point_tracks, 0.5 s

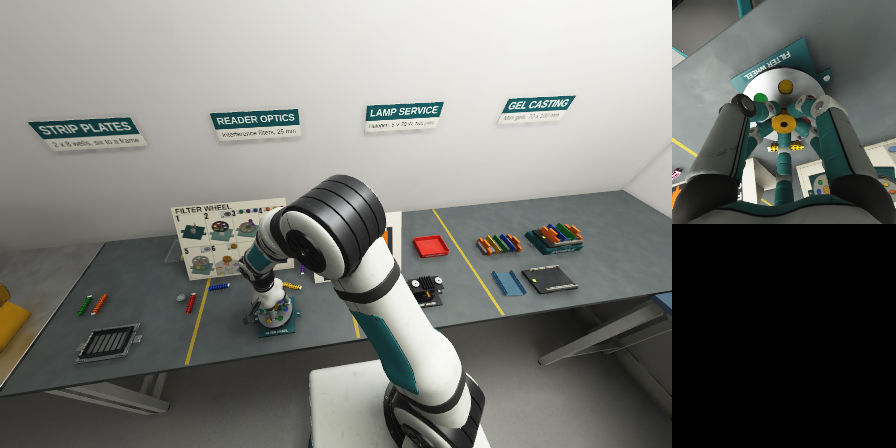R -211 283 792, 0 71 71, -30 -68 67, 24, tips 0 -20 146, 19 -6 145, 11 16 146, -11 16 146, -19 -6 145. Base. Head -8 45. Camera 1686, 0 -71 -71
0: (265.5, 288.3, 0.708)
1: (273.6, 312.3, 0.778)
2: (272.0, 300.4, 0.807)
3: (0.000, -0.020, 0.146)
4: (0.019, -0.006, 0.145)
5: (0.011, 0.016, 0.146)
6: (-0.011, 0.016, 0.146)
7: (-0.019, -0.006, 0.145)
base: (0.000, 0.000, 0.000)
head: (-0.141, 0.785)

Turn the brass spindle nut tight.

0: (265.7, 288.2, 0.707)
1: (269.6, 309.4, 0.784)
2: (276.5, 303.3, 0.799)
3: (0.000, -0.011, 0.141)
4: (0.010, -0.003, 0.141)
5: (0.004, 0.005, 0.139)
6: (-0.005, 0.005, 0.140)
7: (-0.008, -0.003, 0.140)
